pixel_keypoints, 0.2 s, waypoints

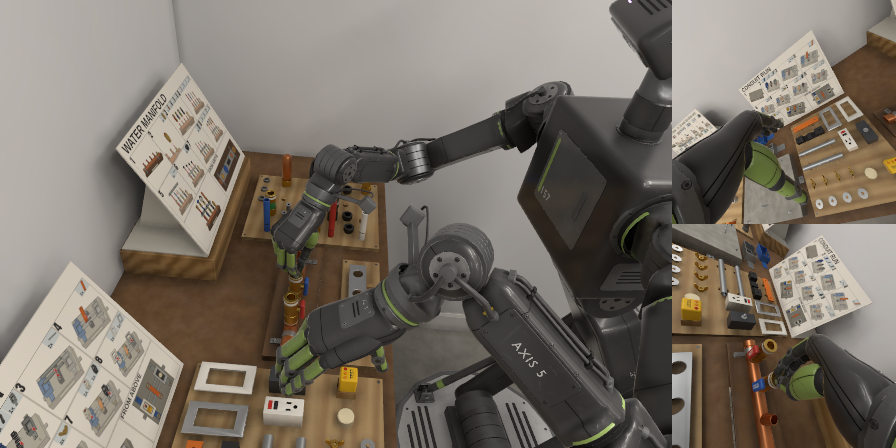R -79 90 982, -10 77 63, -67 41 -61, 0, tips 16 43 123, 23 54 125, 6 49 124, -10 41 61, -21 40 55. L -2 175 607, -8 77 64, 99 1 11, 96, tips 15 12 123, 21 -106 124, 4 -106 125, -13 -107 122, -28 -104 102. Base. Camera 1635, 8 -77 -64

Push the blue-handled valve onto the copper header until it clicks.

R463507514465570514457577515t500515495i499494498m500494497r499501498l500501498 L504613501542707501450711501 B500500500
